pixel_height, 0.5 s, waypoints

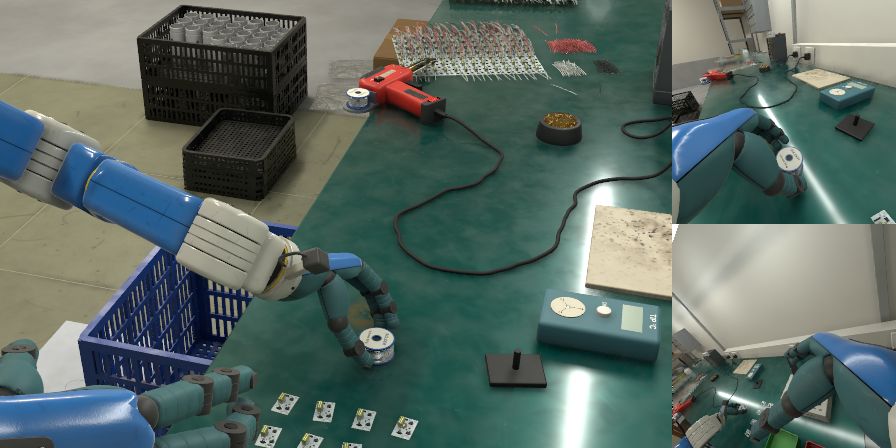R -108 326 389, 11 38 92, 98 9 -15, 96, tips 15 -12 123, 21 106 124, 4 106 125. L 41 646 835, 52 83 -21, -37 0 -93, 55, tips 15 -12 125, 21 -82 126, 4 -83 125. Camera 669, 0 52 86, 100 0 0

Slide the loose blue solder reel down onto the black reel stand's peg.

R128374343500500500500 L374338020500500500490t500495500i500505500m500505500
